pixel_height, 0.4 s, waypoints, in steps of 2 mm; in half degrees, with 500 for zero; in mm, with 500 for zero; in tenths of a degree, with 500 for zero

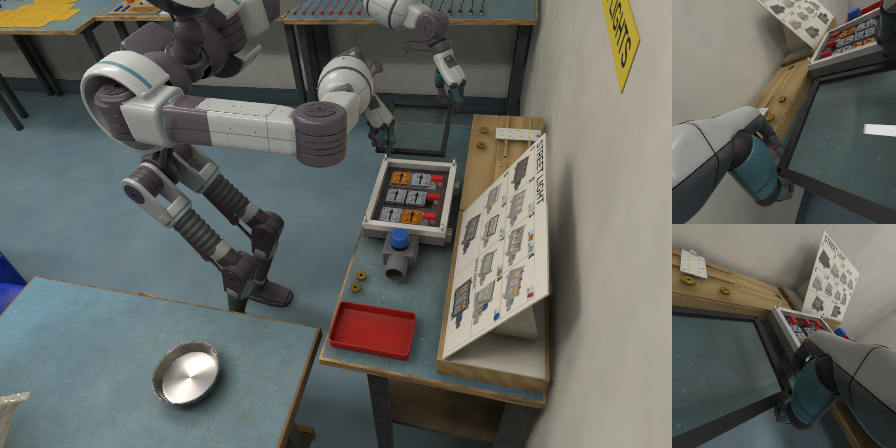R 33 899 1199, 0 100 -3, 48 -3 -87, 25, tips 16 28 152, 22 91 154, 9 56 79. L 264 900 1378, 2 100 -3, -50 3 87, 24, tips 16 -27 152, 22 -87 154, 9 -56 79. Base. Camera 1769, -8 71 70, 99 12 0

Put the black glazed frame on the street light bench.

R382155413501499499485t507515497i503480496m500500500 L446117413500501500486t507482497i502516496m500500500
